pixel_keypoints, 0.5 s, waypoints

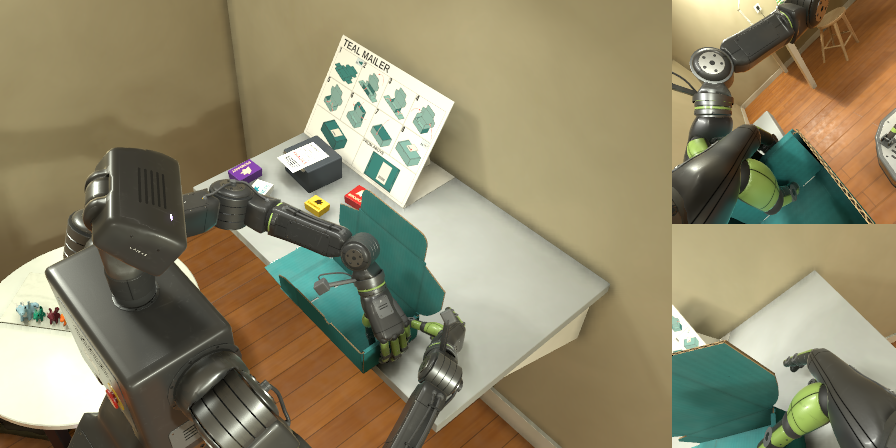R 192 198 1483, -47 -30 83, 88 -3 48, 96, tips 15 -12 123, 24 106 124, 6 107 125, -10 40 66, -22 39 60. L 89 262 1469, 0 70 71, -51 -61 61, 28, tips 16 -25 124, 21 -69 125, 4 -67 125, -13 -66 121, -28 -64 109. Base. Camera 2047, -1 -71 -70

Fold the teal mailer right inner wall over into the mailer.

R624675500t500500500i500500500m500500500r500500500l501500499 L544638505536679503547700506t500499500i500501500m500500500r500500500l500500500 B500500500
